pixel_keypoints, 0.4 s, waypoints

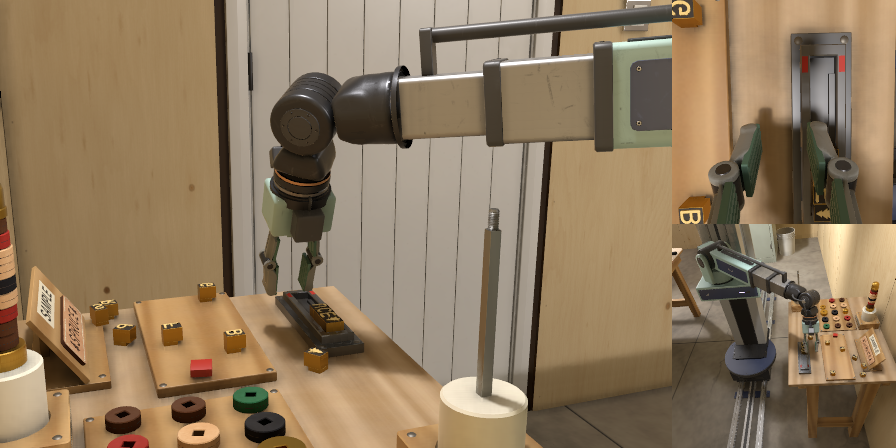R -58 67 932, -14 81 57, 94 -8 34, 33. Base. Camera 1140, 0 -97 -24

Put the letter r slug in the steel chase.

R355453503327566511369559514 B500500500
